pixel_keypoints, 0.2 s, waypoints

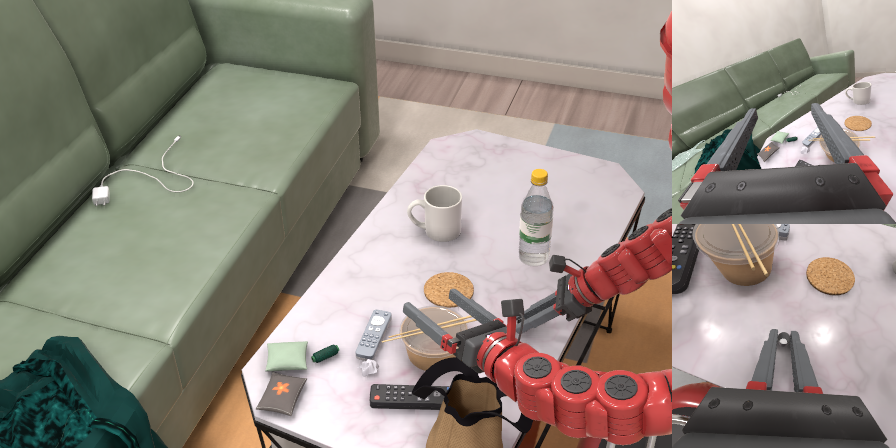R 353 187 1898, -66 47 59, 23 -63 75, 18. L 151 123 1547, -55 -43 71, 83 -19 53, 80. Camera 1835, -7 -77 -63

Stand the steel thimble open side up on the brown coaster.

R734599497683648498684631496 L647677500620606500571629500
